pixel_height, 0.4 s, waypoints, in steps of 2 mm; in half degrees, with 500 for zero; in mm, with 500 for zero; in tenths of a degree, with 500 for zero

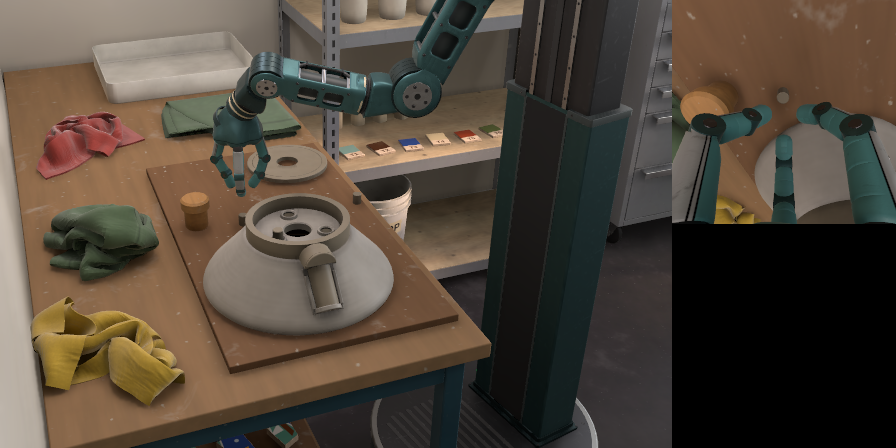R -180 766 1479, 1 100 -1, 89 -1 -45, 30, tips 0 -23 153, 20 12 153, -20 12 153. Base. Camera 1673, 0 50 87, 100 0 0

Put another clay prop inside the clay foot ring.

R242211421500500501499i500500500m500500500 B500500500
